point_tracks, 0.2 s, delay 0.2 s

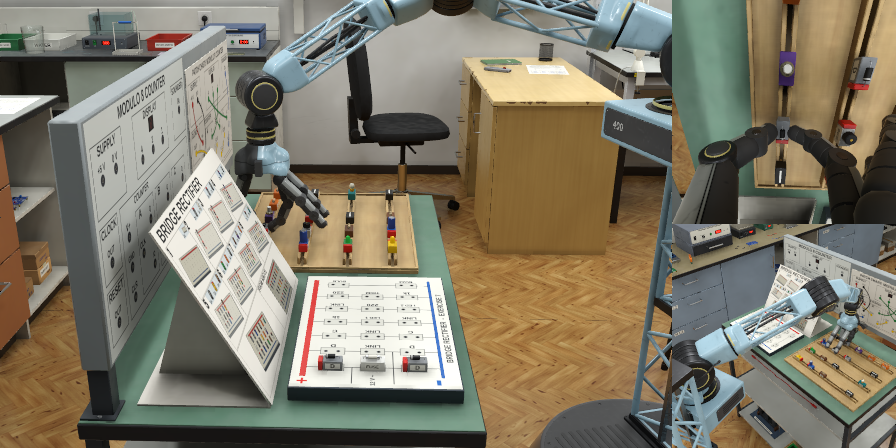R -151 -4 1657, 1 94 35, 100 0 -4, 12, tips 0 -21 176, 30 124 158, 0 15 177, -30 122 159. Camera 630, -1 -94 -35
0: (261.5, 166.9, 1.615)
1: (256.6, 221.0, 1.658)
2: (271.6, 221.1, 1.657)
3: (0.000, -0.021, 0.176)
4: (0.030, 0.124, 0.158)
5: (0.000, 0.015, 0.177)
6: (-0.030, 0.122, 0.159)

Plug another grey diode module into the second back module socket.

0: (261.4, 164.5, 1.613)
1: (259.3, 218.8, 1.656)
2: (268.6, 218.8, 1.655)
3: (0.000, 0.015, 0.156)
4: (0.030, 0.110, 0.168)
5: (0.000, -0.033, 0.144)
6: (-0.030, 0.110, 0.168)
